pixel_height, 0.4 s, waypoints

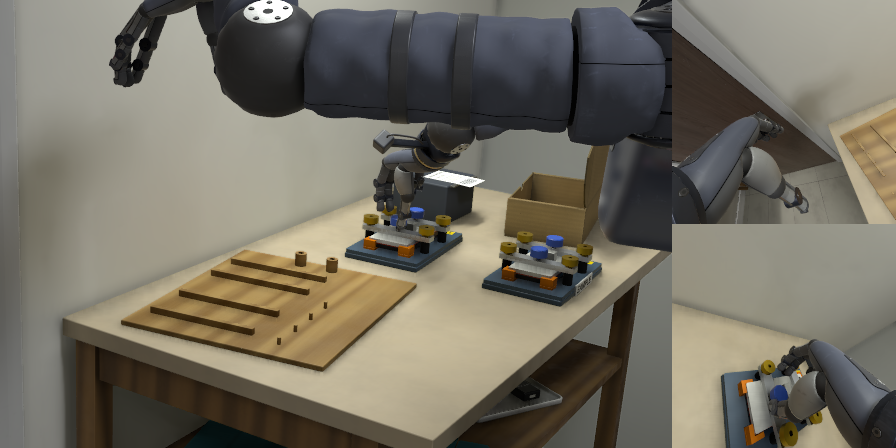R 123 506 1762, -8 98 19, -39 -21 90, 43, tips 13 15 125, 24 73 125, 6 73 126, -10 40 66, -21 38 59. L -163 220 1254, 0 100 0, 95 0 -31, 96, tips 15 12 123, 21 -106 124, 4 -106 125, -13 -107 122, -28 -104 102. Base. Camera 578, 2 29 96, 100 -6 0

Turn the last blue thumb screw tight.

R383204072500500500493t504508499i500500500m500500500r500500500l501500499 L178079357 B500500501
